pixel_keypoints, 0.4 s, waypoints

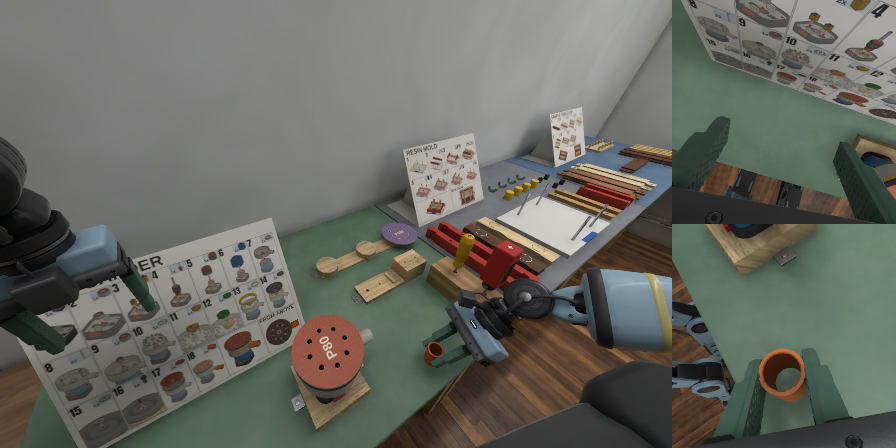R 207 271 502, -69 64 35, -13 -58 80, 30. L -306 127 313, 0 81 59, 79 -36 49, 85. Base. Head -16 36. Camera 566, 0 -80 -59

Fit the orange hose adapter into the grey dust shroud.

R642636418593687483592662468 L201542499 B500500500
